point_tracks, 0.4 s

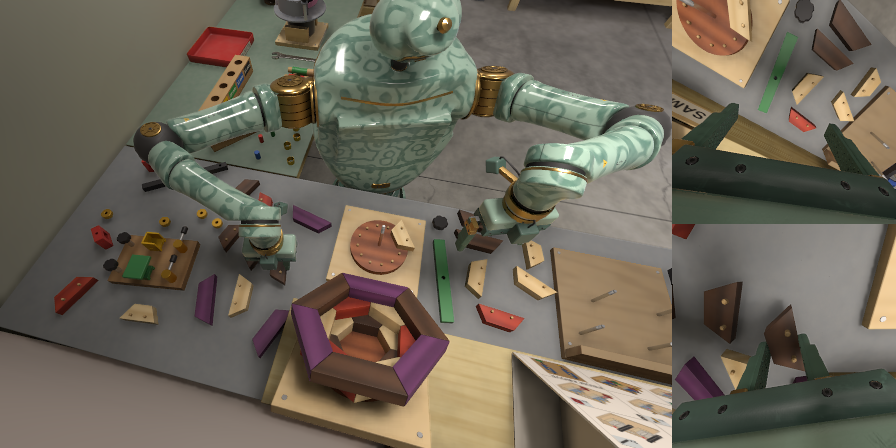R -144 101 788, 0 50 87, 100 2 -1, 36. L 300 33 620, 0 50 87, 99 -10 5, 110. Base. Camera 790, -1 -50 -87
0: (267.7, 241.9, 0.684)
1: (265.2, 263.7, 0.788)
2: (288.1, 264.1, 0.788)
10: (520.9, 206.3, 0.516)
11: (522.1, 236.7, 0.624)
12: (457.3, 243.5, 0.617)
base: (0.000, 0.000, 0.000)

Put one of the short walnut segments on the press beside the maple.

0: (285.8, 205.4, 0.649)
1: (288.2, 234.3, 0.751)
2: (296.6, 232.2, 0.754)
10: (520.9, 206.2, 0.516)
11: (522.2, 236.6, 0.624)
12: (457.3, 243.4, 0.617)
